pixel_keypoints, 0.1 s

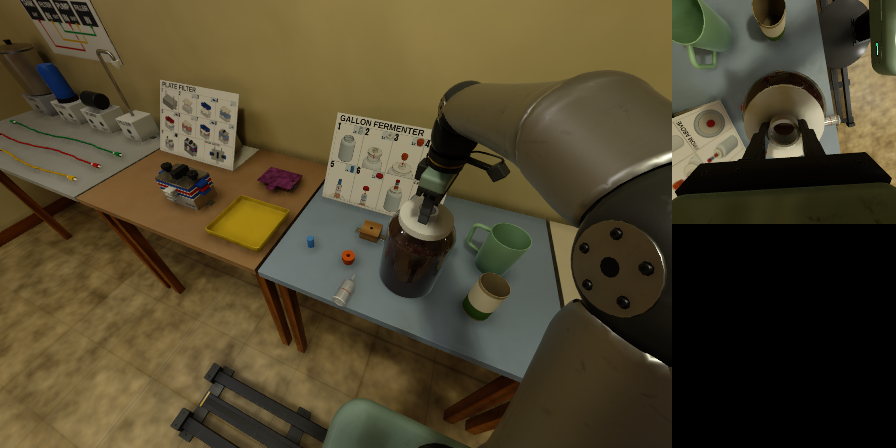R 202 -27 572, 0 69 72, -58 59 -56, 41. Base. Camera 648, 0 -69 -72

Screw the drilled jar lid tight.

R607410503595471498586490507 B500500500
